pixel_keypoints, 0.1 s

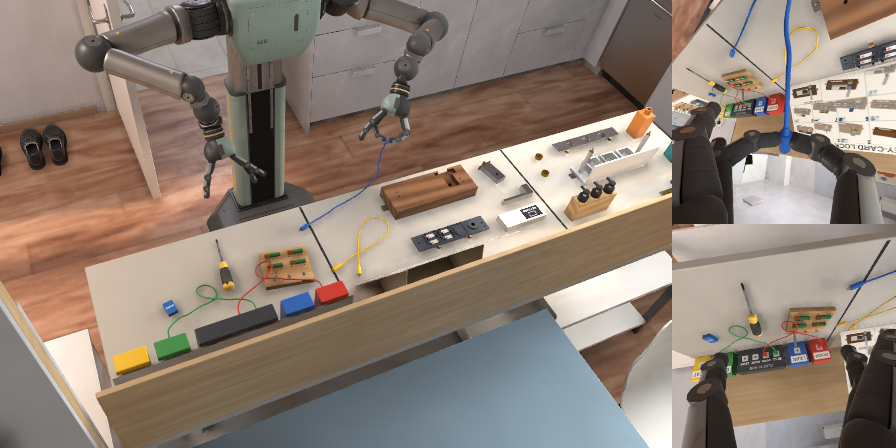R -317 -115 1821, 25 93 29, 92 -32 24, 126, tips 0 -76 145, 23 102 130, 0 74 146, -23 101 130. L 156 -254 1877, -26 96 4, 96 26 -4, 7, tips 0 14 129, 23 -77 145, 0 -10 131, -23 -78 146. Base. Camera 1558, 7 -63 -77

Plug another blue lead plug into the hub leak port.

R382384500371452500417430500t500500500i500502499m500500500r500501499 L562321503555378505550377505t500481486i500501501m500528477r500500500 B500500500
